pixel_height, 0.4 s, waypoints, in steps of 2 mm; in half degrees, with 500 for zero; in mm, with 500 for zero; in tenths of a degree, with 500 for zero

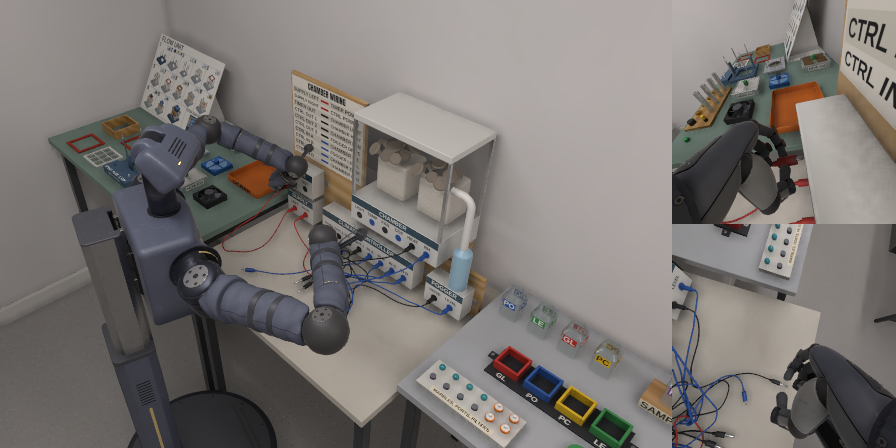R 3 1103 1151, -13 78 61, 38 61 -69, 9, tips 18 30 106, 18 64 108, 7 43 74, -10 40 66, -22 39 60. L -167 1187 1754, 18 93 32, 86 1 -50, 1, tips 18 -35 106, 22 -57 107, 6 -45 63, -11 -43 55, -22 -42 50. Base. Camera 2133, 1 61 79, 100 -1 0

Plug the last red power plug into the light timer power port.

R333287515500500500501t500501500i500500500m500500500r500500500l501501500 L286188473500504499499t503487494i499512493m500500500r500500500l500500500 B500500500
